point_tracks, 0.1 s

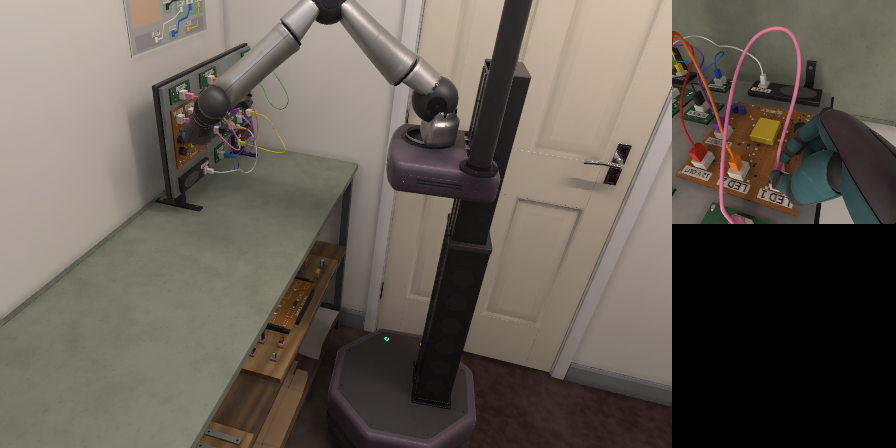R -397 -283 1380, -58 -44 68, -3 85 52, 0, tips 16 37 124, 16 58 125, 7 45 63, -10 43 56, -22 41 51. Base. Camera 1667, 7 -84 -53
0: (209.4, 134.4, 1.297)
1: (191.2, 117.2, 1.374)
2: (192.1, 124.2, 1.385)
3: (0.016, 0.037, 0.124)
4: (0.016, 0.058, 0.125)
5: (0.007, 0.045, 0.063)
6: (-0.010, 0.043, 0.056)
7: (-0.022, 0.041, 0.051)
base: (0.000, 0.000, 0.000)

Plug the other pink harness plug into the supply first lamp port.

0: (208.2, 133.7, 1.298)
1: (190.0, 116.4, 1.375)
2: (190.9, 123.5, 1.386)
3: (0.018, 0.061, 0.113)
4: (0.021, 0.034, 0.114)
5: (0.007, 0.045, 0.062)
6: (-0.011, 0.044, 0.055)
7: (-0.021, 0.041, 0.052)
